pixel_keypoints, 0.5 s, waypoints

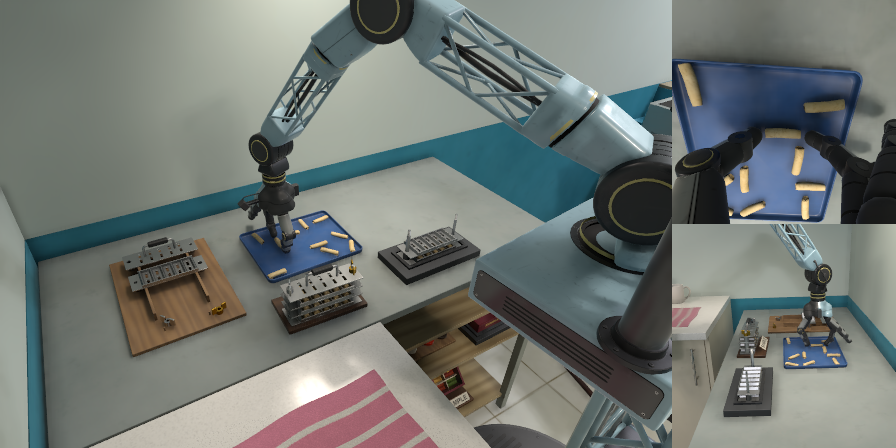R -157 38 1273, 0 83 56, -51 -48 71, 57, tips 0 -42 175, 30 125 157, 0 39 178, -30 125 157. Base. Camera 1590, 1 -83 -56

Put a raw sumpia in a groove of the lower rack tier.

R440465501448529504438511498t500504501i500500500m500496501r500501500 B500500500
